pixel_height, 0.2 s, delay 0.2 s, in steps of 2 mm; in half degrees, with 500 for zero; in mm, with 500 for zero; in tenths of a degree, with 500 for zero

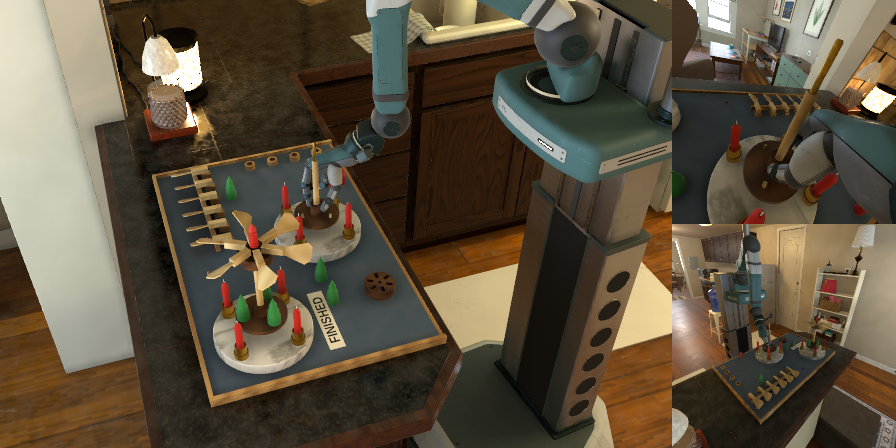R -51 999 1247, -19 93 -33, -89 -2 45, 8, tips 16 32 124, 15 64 125, 7 45 62. Base. Camera 2008, -1 65 76, 100 1 0

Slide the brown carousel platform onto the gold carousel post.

R317202504500500500510t500491500i500508500m500500502 B500500500
